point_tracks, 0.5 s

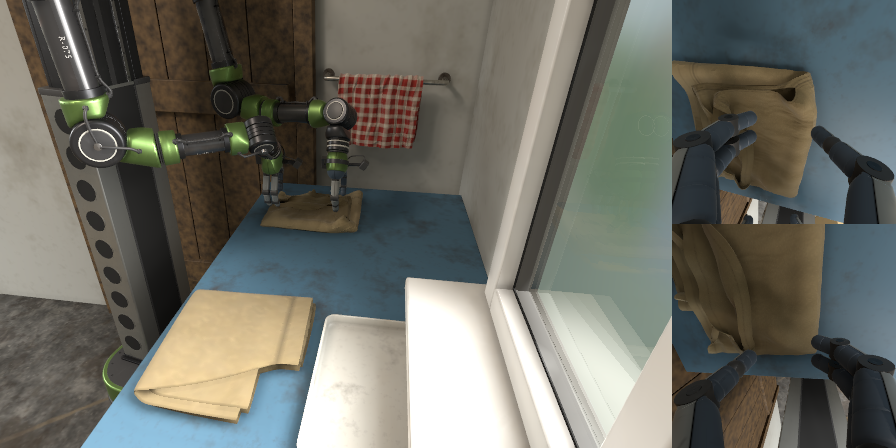R -174 -89 1189, 1 77 64, -14 63 -76, 60, tips 0 -39 146, 12 38 146, -12 38 147. L 4 -73 1163, 1 77 63, -14 63 -77, 59, tips 0 39 145, 12 -38 146, -12 -38 146. Base. Camera 597, 2 -88 -48
0: (271.3, 157.0, 1.113)
1: (279.1, 185.2, 1.220)
2: (272.2, 200.8, 1.159)
3: (0.000, -0.039, 0.146)
4: (0.012, 0.038, 0.146)
5: (-0.012, 0.038, 0.147)
10: (336.2, 161.2, 1.087)
11: (334.6, 205.8, 1.133)
12: (338.4, 189.8, 1.194)
13: (0.000, 0.039, 0.145)
14: (0.012, -0.038, 0.146)
15: (-0.012, -0.038, 0.146)
base: (0.000, 0.000, 0.000)

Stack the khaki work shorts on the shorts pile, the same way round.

0: (270.6, 168.8, 1.110)
1: (278.3, 196.6, 1.216)
2: (271.4, 212.5, 1.154)
10: (335.6, 173.4, 1.084)
11: (333.9, 218.0, 1.128)
12: (337.8, 201.3, 1.190)
13: (0.000, 0.040, 0.145)
